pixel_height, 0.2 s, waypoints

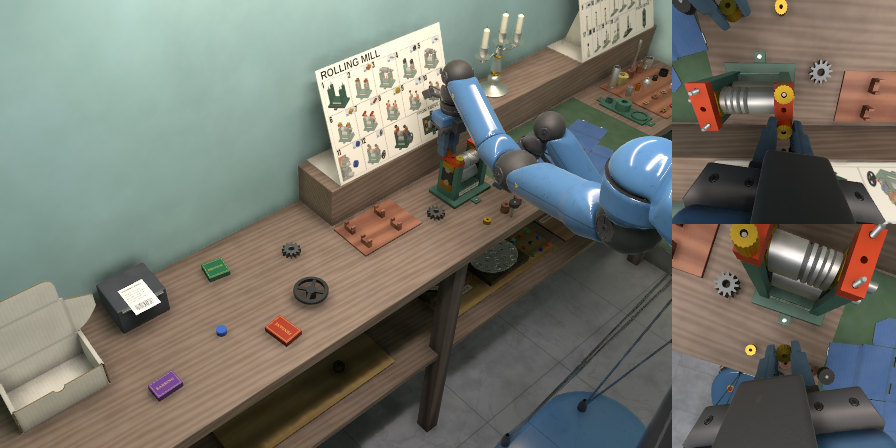R 446 1125 1433, -33 91 23, 37 -10 92, 21. L 305 1072 1498, 0 100 0, -87 0 -49, 21. Base. Camera 1224, 1 67 74, 100 -1 0

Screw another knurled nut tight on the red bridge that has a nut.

R500179099499500499480 L446148152500500500510 B500500500
